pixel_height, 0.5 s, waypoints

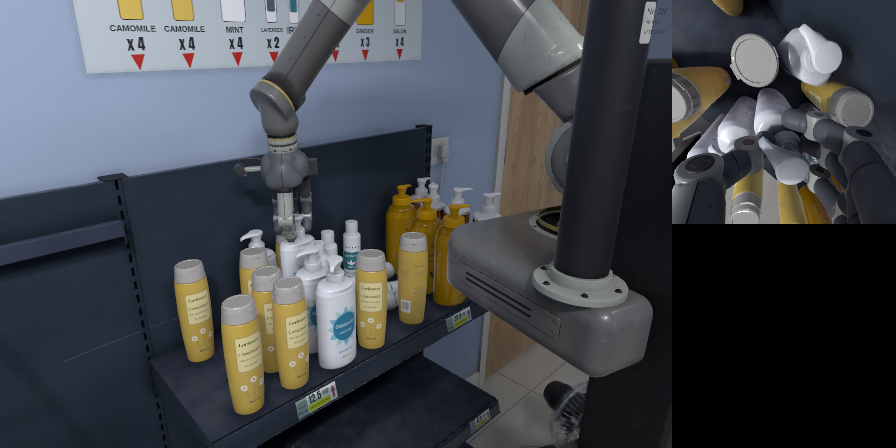R -105 344 960, 3 99 12, 3 -13 99, 25, tips 0 -21 175, 30 6 173, 0 27 179, -30 18 177. Base. Camera 601, -1 33 94, 100 3 0

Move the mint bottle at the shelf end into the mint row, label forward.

R290241225501507501485t500523490i500500500m500473489r500487495 B500500500
